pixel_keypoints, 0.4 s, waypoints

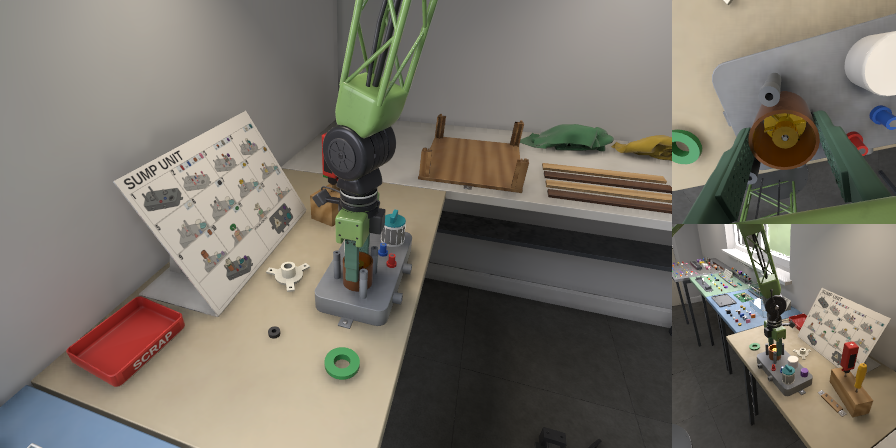R 41 82 749, 2 84 53, 34 -51 79, 57. Camera 546, -2 -85 -53

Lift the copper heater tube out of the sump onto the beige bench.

R521471488515570494525538484
